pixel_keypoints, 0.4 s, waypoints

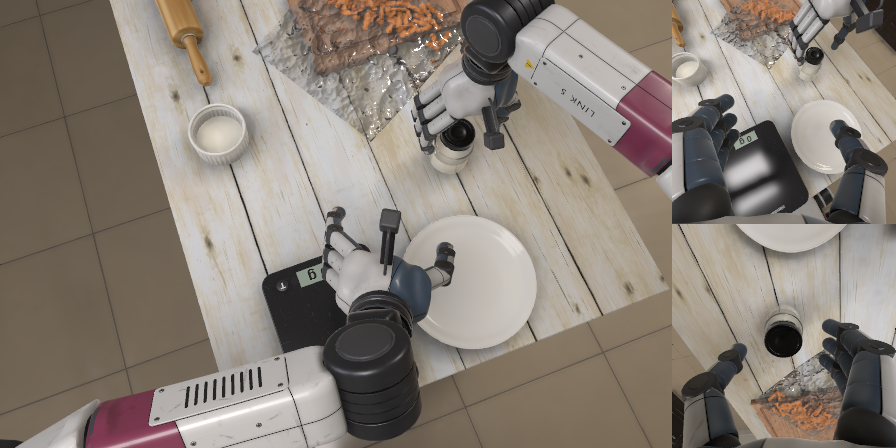R 178 -140 807, 1 32 95, -98 19 -6, 89, tips 0 -54 145, 23 51 147, 0 53 147, -23 50 147. L 62 22 659, 14 -43 89, 98 17 -7, 110, tips 0 65 145, 23 -63 146, 0 -63 146, -23 -62 147. Camera 830, -1 -32 -95

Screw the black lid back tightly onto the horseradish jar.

R659279435672321453590356447t500494500i500507500m500505500r500508500 L545611499609543499495513499t500500500i500500501m500500501r500500500
